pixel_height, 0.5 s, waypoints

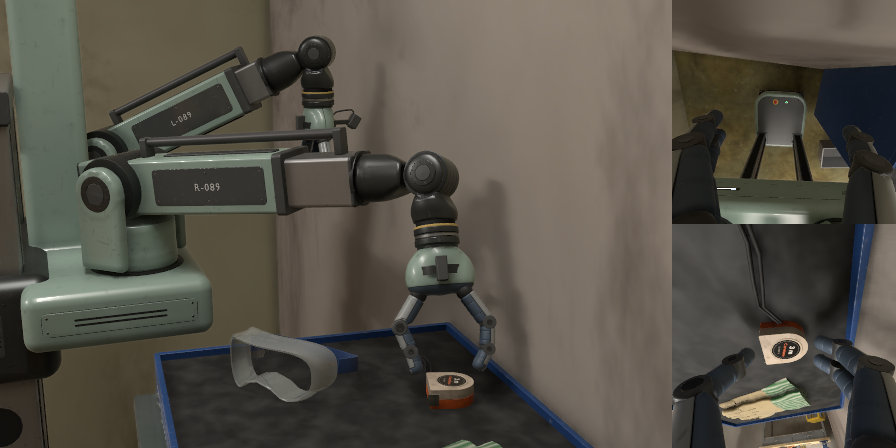R 138 449 1107, 6 92 -38, 100 -6 0, 65, tips 0 -41 145, 12 41 147, -12 41 147. L -35 326 1675, 0 100 0, 32 0 -95, 126, tips 0 75 145, 12 -74 147, -12 -74 147. Camera 497, 0 23 97, 100 1 0

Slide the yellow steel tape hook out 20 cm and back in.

R449382021500500500503t500498500i500501500m500501500
